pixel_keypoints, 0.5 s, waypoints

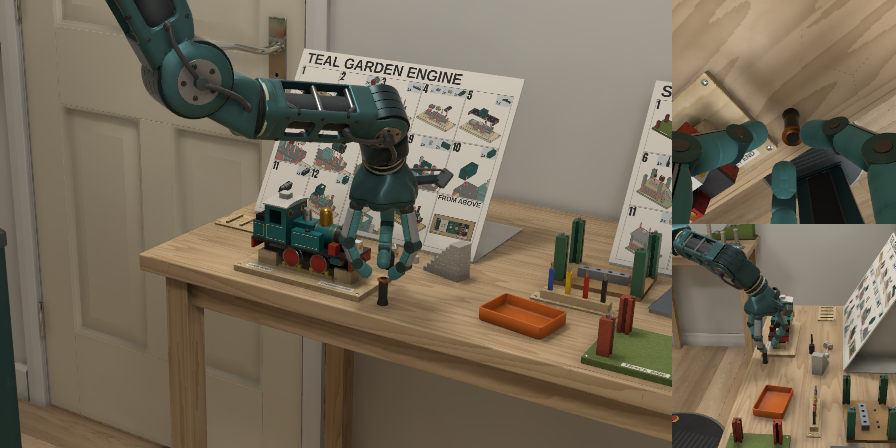R 63 58 1570, -2 94 33, -17 32 -93, 28, tips 0 -22 152, 19 11 152, -19 11 152. Base. Camera 1433, 2 -94 -33

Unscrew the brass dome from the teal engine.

R509344521515459520500473521t500500500i500500501m500500500 B500500500
